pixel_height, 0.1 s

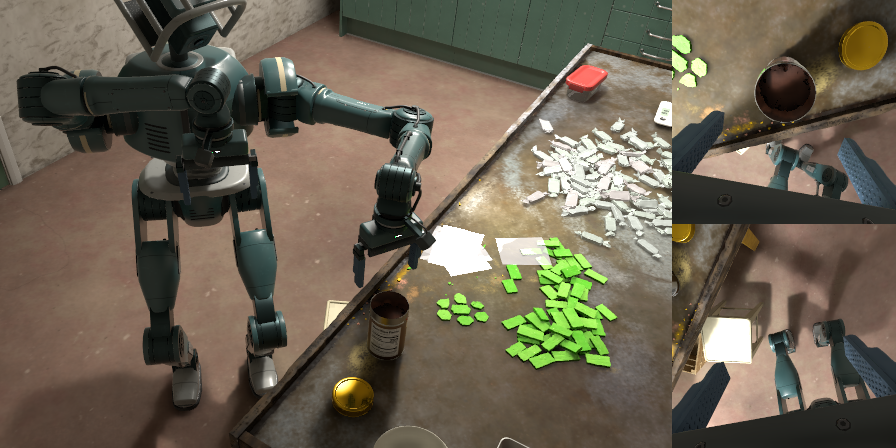R -197 711 959, 0 100 0, -98 0 -19, 110. L 116 858 916, -1 100 0, -89 -1 -45, 110. Camera 1060, 1 63 78, 100 -2 0

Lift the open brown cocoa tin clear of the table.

R220193349501500499500 L386270201500500500488
